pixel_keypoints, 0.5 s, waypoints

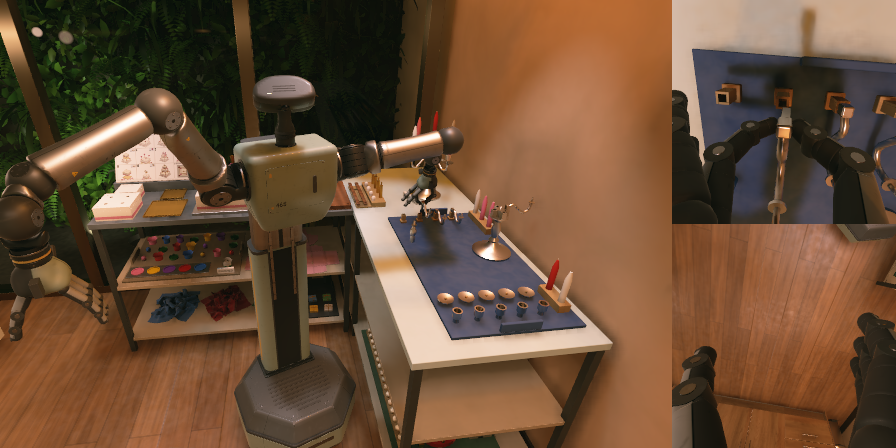R -550 195 790, -1 88 48, 89 -21 40, 126, tips 0 -75 145, 23 74 147, 0 74 147, -23 74 147. L 407 -105 1853, -6 80 59, 99 -3 13, 8, tips 0 14 144, 23 -89 140, 0 -11 146, -23 -89 140. Base. Camera 914, 1 -88 -48

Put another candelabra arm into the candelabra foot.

R205571499182662499267627499 L608416448604452448601452449t500474486i500507504m500539473r500508505 B500500500
